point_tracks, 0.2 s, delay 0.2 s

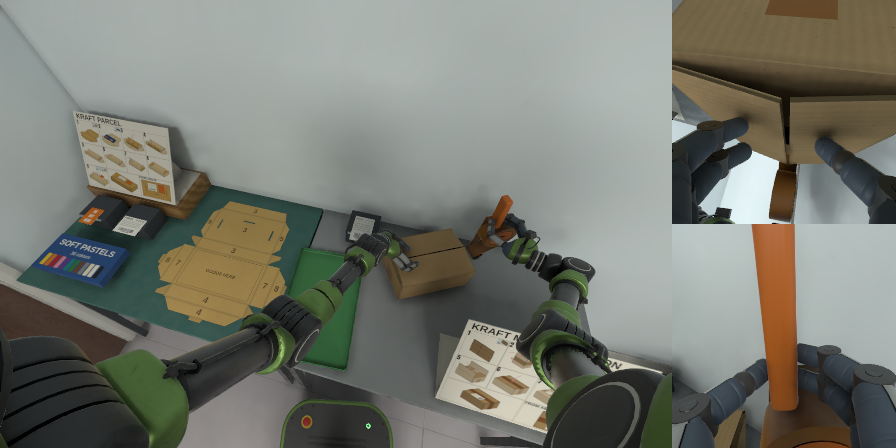R 506 -11 907, -21 -75 63, 96 -29 -3, 16, tips 0 -17 145, 12 16 146, -12 15 145. L 248 108 984, 73 39 57, -12 -74 67, 53, tips 0 34 145, 12 -37 146, -12 -34 146. Base. Camera 993, 0 -59 -81
0: (520.9, 250.5, 0.831)
1: (491.8, 221.1, 0.908)
2: (502.9, 217.8, 0.907)
3: (0.000, -0.017, 0.145)
4: (0.012, 0.016, 0.146)
5: (-0.012, 0.015, 0.145)
10: (386.2, 242.3, 0.917)
11: (405.4, 246.4, 1.009)
12: (411.7, 263.9, 0.960)
13: (0.000, 0.034, 0.145)
14: (0.012, -0.037, 0.146)
15: (-0.012, -0.034, 0.146)
base: (0.000, 0.000, 0.000)

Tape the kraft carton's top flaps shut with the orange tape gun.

0: (521.1, 250.2, 0.832)
1: (494.1, 220.1, 0.908)
2: (500.6, 218.2, 0.907)
3: (0.000, 0.008, 0.132)
4: (0.012, -0.008, 0.135)
5: (-0.012, -0.005, 0.135)
10: (385.7, 244.3, 0.924)
11: (404.5, 248.3, 1.017)
12: (410.8, 265.9, 0.968)
13: (0.000, 0.036, 0.145)
14: (0.012, -0.036, 0.146)
15: (-0.012, -0.036, 0.146)
